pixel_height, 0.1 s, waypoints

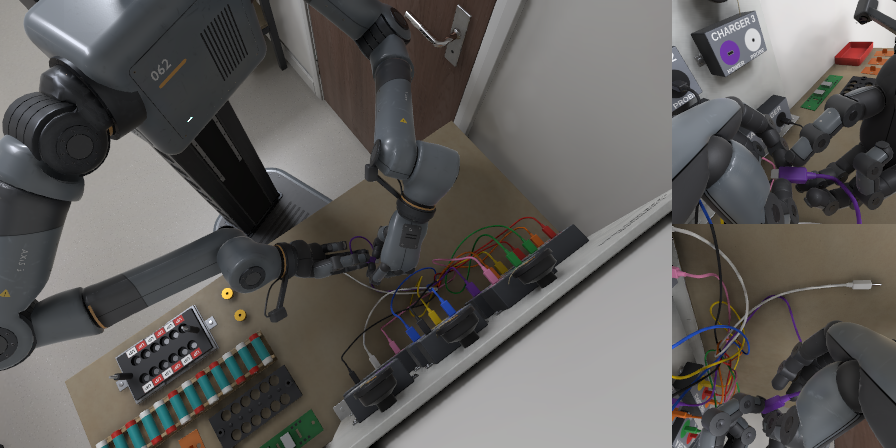R -9 735 184, 99 -1 15, -3 98 20, 23, tips 17 27 123, 25 67 124, 6 66 124, -13 41 64. L 14 742 176, -39 92 -6, 2 7 100, 1, tips 16 -33 107, 25 -56 108, 6 -45 64, -14 -43 57. Base. Camera 911, -7 94 33, 100 8 0

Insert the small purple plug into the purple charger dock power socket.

R353261173490493494502t500499500i500501500m500501500r500500502 L372263168500500500499t502496499i500505497m500500500r500500500 B500500500
